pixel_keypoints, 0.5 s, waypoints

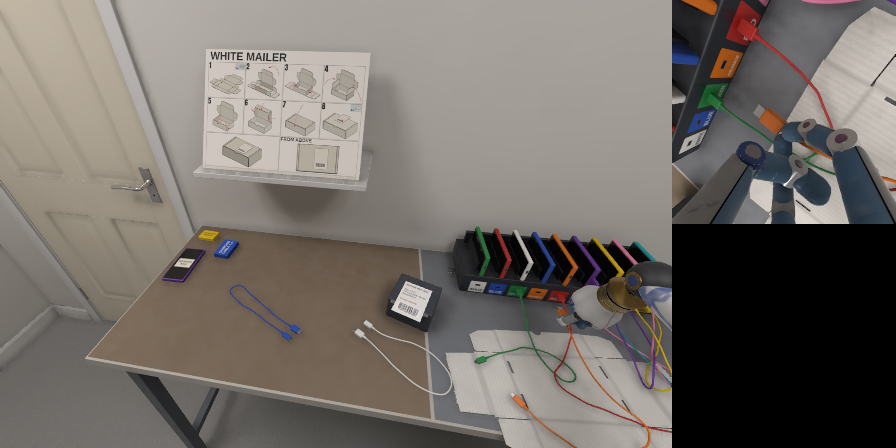R 574 233 748, 4 52 85, -10 85 -51, 11, tips 0 27 99, 7 3 143, -6 2 144. Base. Camera 721, 0 -80 -60

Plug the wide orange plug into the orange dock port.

R745606581715622566716633575t500500500i496499498m505500498 B500500500
